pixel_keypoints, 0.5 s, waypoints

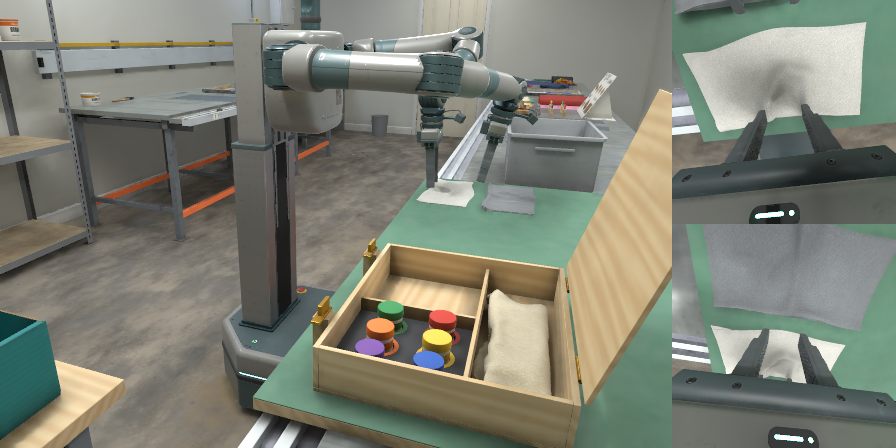R 438 -145 1514, -19 90 40, -32 33 -89, 49. L 299 -134 1570, 6 94 33, -32 33 -89, 58. Base. Camera 447, 1 -94 -35

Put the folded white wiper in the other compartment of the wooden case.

R658370499645422500644431500 L598387502592450501596439506 B500500500
